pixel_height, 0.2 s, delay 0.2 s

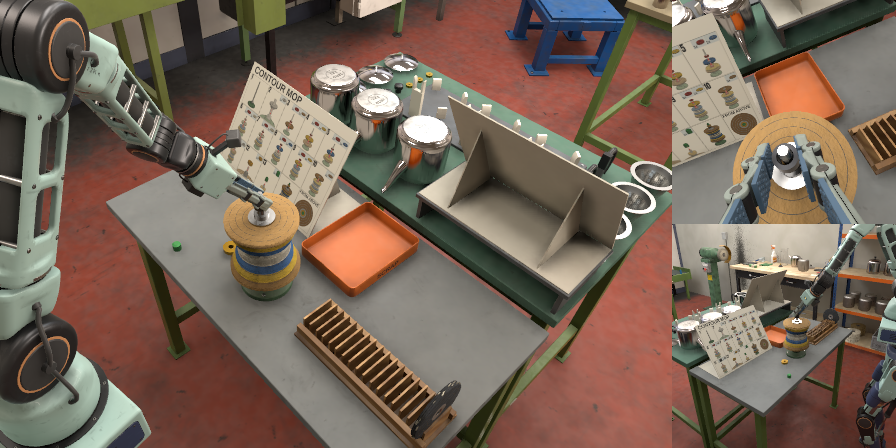R -130 773 828, 53 77 35, 55 -1 -83, 26. Base. Camera 1046, 3 71 70, 100 -4 0

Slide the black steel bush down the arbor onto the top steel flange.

R257201261500500500490 B500500500
